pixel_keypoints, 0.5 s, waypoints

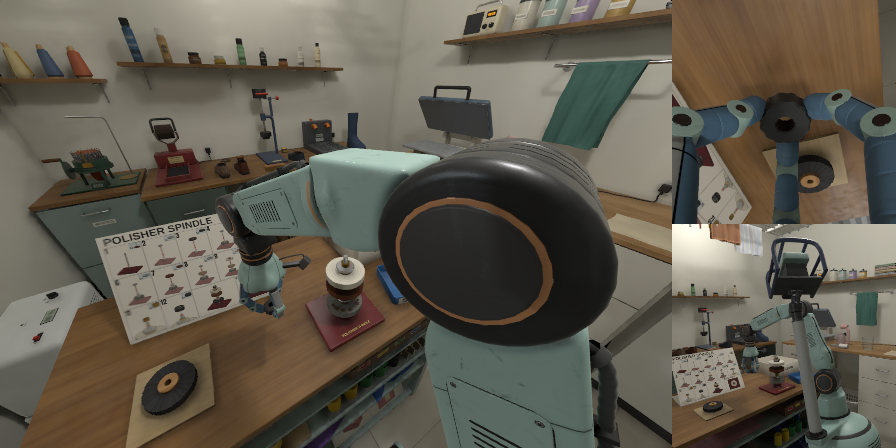R -152 189 521, 1 84 54, -31 51 -80, 28, tips 0 -22 145, 21 11 146, -15 12 145. Base. Camera 613, 0 -84 -54

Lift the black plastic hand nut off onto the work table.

R400632558417668536407686566t500534479i458477464m536476466 B500500500
